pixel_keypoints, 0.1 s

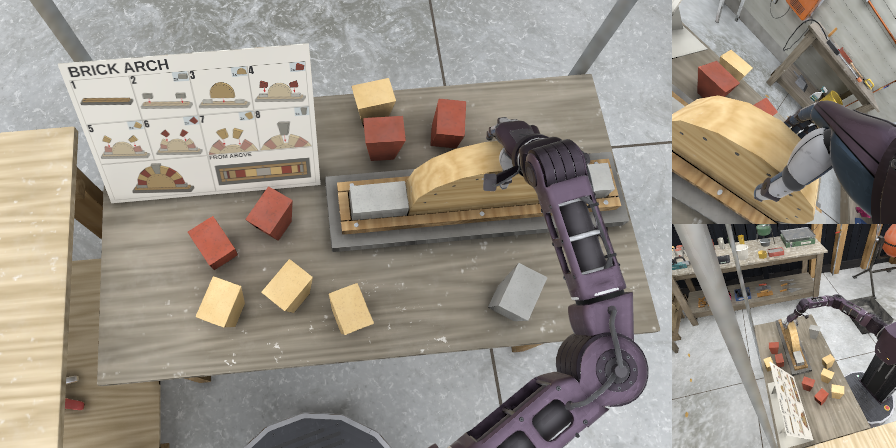R 271 -108 984, 2 32 95, -12 -94 32, 76, tips 13 -5 104, 18 83 105, 3 84 105, -11 83 103, -23 83 88. Base. Camera 1873, 0 -32 -95

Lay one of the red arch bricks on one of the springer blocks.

R682334468666432470654349473t500499500i500500500m500501500r500500500l500501499 B500500500
